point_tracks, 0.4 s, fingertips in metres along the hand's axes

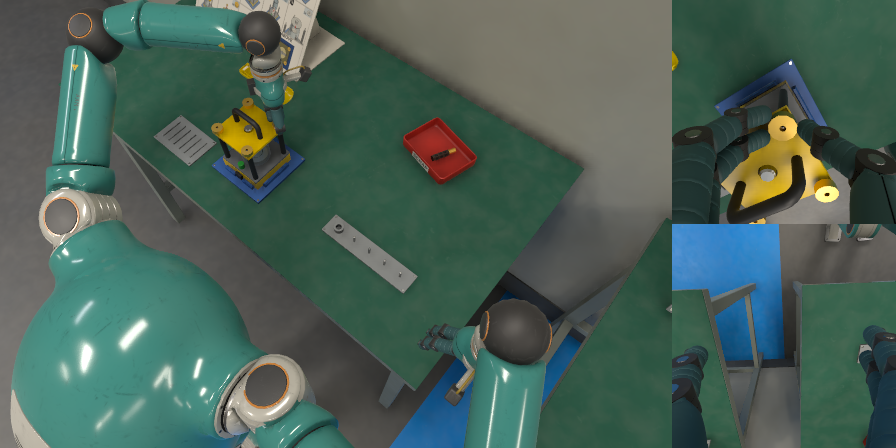R 202 223 740, 2 44 90, -76 -57 30, 126, tips 0 -75 146, 12 74 147, -12 74 147. L -125 -218 1031, 2 45 89, 27 86 -44, 21, tips 0 20 145, 12 -18 146, -12 -19 146. Base. Camera 968, -2 -46 -89
0: (487.0, 352.1, 0.632)
1: (508.1, 400.7, 0.717)
2: (427.6, 337.4, 0.762)
3 thumb: (0.000, -0.075, 0.146)
4 index: (0.012, 0.074, 0.147)
5 middle: (-0.012, 0.074, 0.147)
10: (268.5, 80.8, 0.925)
11: (278.5, 128.4, 1.022)
12: (274.4, 113.7, 1.041)
13 thumb: (0.000, 0.020, 0.145)
14 index: (0.012, -0.018, 0.146)
15 middle: (-0.012, -0.019, 0.146)
base: (0.000, 0.000, 0.000)

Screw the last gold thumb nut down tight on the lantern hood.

0: (486.9, 352.2, 0.632)
1: (508.0, 400.8, 0.717)
2: (427.6, 337.5, 0.762)
10: (269.3, 80.5, 0.925)
11: (286.2, 123.9, 1.027)
12: (268.3, 117.9, 1.036)
13 thumb: (0.000, 0.021, 0.145)
14 index: (0.012, -0.019, 0.146)
15 middle: (-0.012, -0.020, 0.146)
